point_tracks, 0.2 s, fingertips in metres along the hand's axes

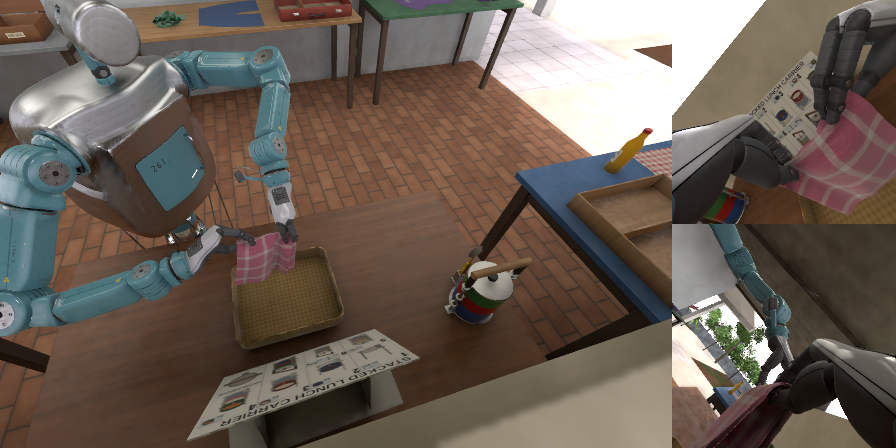R -213 43 732, 81 6 58, 39 -80 -46, 0, tips 16 36 125, 21 50 125, 8 48 126. L -124 35 767, 8 74 66, -36 -60 71, 0, tips 15 -35 126, 21 -49 125, 3 -50 127. Base. Camera 1664, 1 -62 -79
0: (194.6, 239.1, 0.662)
1: (246.7, 243.7, 0.737)
2: (248.8, 237.3, 0.728)
3 thumb: (0.016, 0.036, 0.125)
4 index: (0.021, 0.050, 0.125)
5 middle: (0.008, 0.048, 0.126)
10: (277.0, 199.1, 0.687)
11: (285.7, 234.1, 0.774)
12: (287.6, 239.0, 0.759)
13 thumb: (0.015, -0.035, 0.126)
14 index: (0.021, -0.049, 0.125)
15 middle: (0.003, -0.050, 0.127)
base: (0.000, 0.000, 0.000)

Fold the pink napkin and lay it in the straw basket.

0: (197.7, 244.9, 0.654)
1: (249.6, 250.8, 0.729)
2: (252.3, 245.4, 0.719)
3 thumb: (0.018, 0.065, 0.112)
4 index: (0.019, 0.032, 0.116)
5 middle: (0.005, 0.039, 0.121)
10: (277.6, 204.1, 0.685)
11: (289.0, 241.3, 0.764)
12: (291.1, 245.7, 0.749)
13 thumb: (0.018, -0.068, 0.112)
14 index: (0.018, -0.031, 0.117)
15 middle: (0.005, -0.039, 0.120)
